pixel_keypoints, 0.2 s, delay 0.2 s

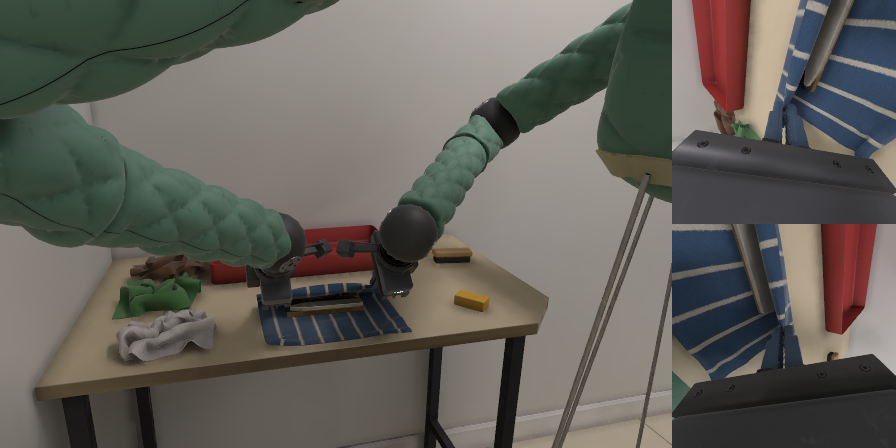R 78 115 895, -15 49 86, -17 -87 46, 4. L -119 128 869, -15 49 86, 17 87 -46, 6. Base. Camera 417, 0 -96 -28

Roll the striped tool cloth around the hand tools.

R558577490542614497539592497 L440589489437628497435603496 B500500500
